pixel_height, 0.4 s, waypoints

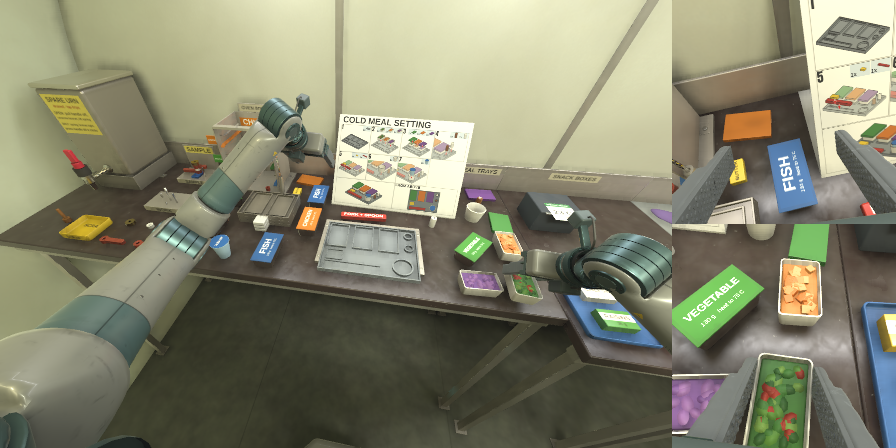R 448 486 367, 15 81 56, 96 0 -27, 55. L -68 368 706, 19 71 68, 96 0 -26, 102. Base. Camera 542, 0 67 75, 100 0 0

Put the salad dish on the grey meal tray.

R485246102500498500496 L313160174 B500500500
